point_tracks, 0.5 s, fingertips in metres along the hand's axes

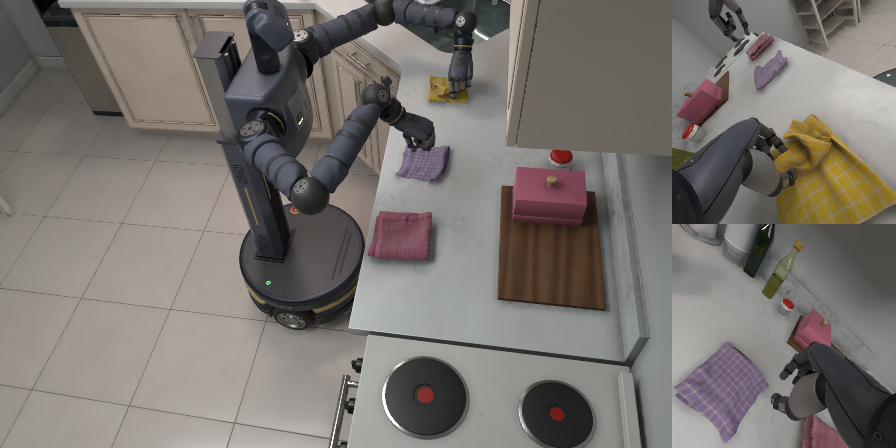R 238 -214 1652, 16 63 76, 98 -1 -21, 12, tips 15 28 125, 15 66 126, 7 44 74, -10 40 66, -22 39 60. L 392 -436 1958, 12 62 77, 24 -77 59, 13, tips 15 -28 124, 16 -69 124, 6 -44 67, -10 -41 60, -21 -41 54. Base. Camera 2196, -11 -63 -77
0: (417.4, 113.4, 1.561)
1: (414.1, 146.8, 1.655)
2: (425.8, 146.4, 1.648)
3 thumb: (0.015, 0.028, 0.125)
4 index: (0.015, 0.066, 0.126)
5 middle: (0.007, 0.044, 0.074)
6 ring: (-0.010, 0.040, 0.066)
7 little: (-0.022, 0.039, 0.060)
10: (454.8, 61.1, 1.865)
11: (453.9, 88.2, 1.968)
12: (452.7, 94.6, 1.949)
13 thumb: (0.015, -0.028, 0.124)
14 index: (0.016, -0.069, 0.124)
15 middle: (0.006, -0.044, 0.067)
16 ring: (-0.010, -0.041, 0.060)
17 little: (-0.021, -0.041, 0.054)
base: (0.000, 0.000, 0.000)

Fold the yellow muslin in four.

0: (417.8, 113.5, 1.561)
1: (414.5, 146.8, 1.655)
2: (426.1, 146.4, 1.649)
3 thumb: (0.015, 0.027, 0.125)
7 little: (-0.021, 0.039, 0.060)
10: (455.3, 55.7, 1.850)
11: (454.7, 81.1, 1.959)
12: (452.6, 91.4, 1.929)
13 thumb: (0.015, -0.014, 0.124)
14 index: (0.015, -0.080, 0.125)
15 middle: (0.006, -0.044, 0.074)
16 ring: (-0.010, -0.041, 0.064)
17 little: (-0.022, -0.041, 0.057)
